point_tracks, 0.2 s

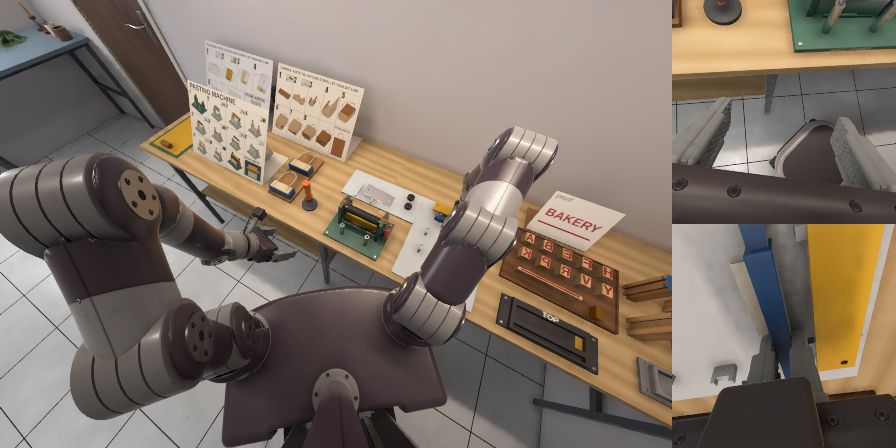R 473 11 833, 23 61 76, 50 -74 44, 15. L -166 56 682, 44 3 90, 71 60 -36, 94. Base. Camera 748, 0 -51 -86
0: (469.1, 204.1, 0.742)
1: (460.9, 229.4, 0.825)
2: (463.3, 222.4, 0.841)
10: (249.9, 243.6, 0.574)
11: (292.7, 253.6, 0.662)
12: (269.3, 229.9, 0.703)
base: (0.000, 0.000, 0.000)

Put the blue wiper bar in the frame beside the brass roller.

0: (469.4, 203.5, 0.739)
1: (461.6, 227.5, 0.826)
2: (463.0, 223.4, 0.835)
10: (249.9, 243.7, 0.574)
11: (292.7, 253.6, 0.661)
12: (269.3, 229.9, 0.703)
base: (0.000, 0.000, 0.001)
